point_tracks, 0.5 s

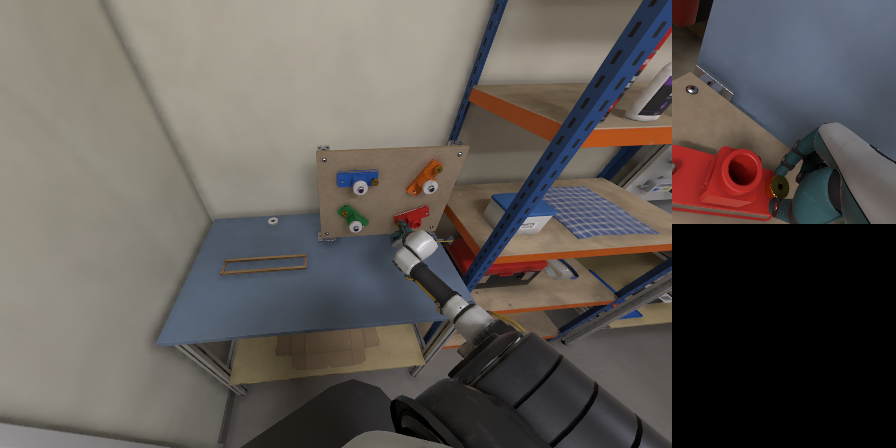R 256 8 881, -9 -67 74, 4 74 67, 11, tips 11 28 125, 18 63 126, 7 45 75, -9 41 66, -21 39 59. Base. Head -30 42. Camera 1544, 0 -74 -67
0: (410.3, 248.0, 0.792)
1: (400.6, 222.2, 0.871)
2: (399.4, 228.0, 0.891)
3: (0.011, 0.028, 0.125)
4: (0.018, 0.063, 0.126)
5: (0.007, 0.045, 0.075)
6: (-0.009, 0.041, 0.066)
7: (-0.021, 0.039, 0.059)
base: (0.000, 0.000, 0.000)
head: (-0.521, 0.732)

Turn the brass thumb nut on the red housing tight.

0: (410.4, 248.0, 0.792)
1: (400.8, 221.7, 0.868)
2: (399.4, 228.6, 0.893)
3: (0.012, 0.024, 0.125)
4: (0.018, 0.068, 0.125)
5: (0.007, 0.045, 0.074)
